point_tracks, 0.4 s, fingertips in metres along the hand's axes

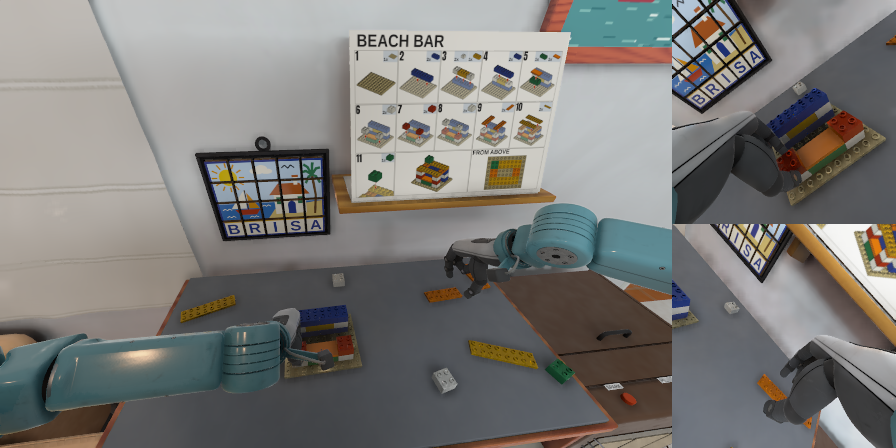R 262 124 523, 0 83 56, -28 -54 80, 26, tips 15 18 124, 15 75 125, 6 44 74. L -76 255 501, 14 80 58, 14 56 -82, 14, tips 15 -26 124, 15 -66 125, 6 -45 63. Base. Head -16 34. Camera 548, 0 -83 -56
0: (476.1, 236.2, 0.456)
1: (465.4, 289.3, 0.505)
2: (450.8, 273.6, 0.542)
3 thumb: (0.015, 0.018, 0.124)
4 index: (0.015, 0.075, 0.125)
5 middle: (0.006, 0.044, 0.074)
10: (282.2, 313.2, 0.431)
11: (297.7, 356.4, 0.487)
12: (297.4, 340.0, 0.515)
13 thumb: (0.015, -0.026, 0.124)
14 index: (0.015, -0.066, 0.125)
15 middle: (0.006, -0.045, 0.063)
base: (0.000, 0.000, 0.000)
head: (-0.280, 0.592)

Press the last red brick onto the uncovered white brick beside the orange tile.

0: (475.7, 235.9, 0.458)
1: (465.1, 288.9, 0.506)
2: (450.5, 273.4, 0.543)
10: (282.6, 314.3, 0.433)
11: (297.7, 354.3, 0.493)
12: (297.5, 344.6, 0.510)
13 thumb: (0.017, -0.050, 0.117)
14 index: (0.019, -0.043, 0.117)
15 middle: (0.007, -0.045, 0.063)
base: (0.000, 0.000, -0.001)
head: (-0.278, 0.592)
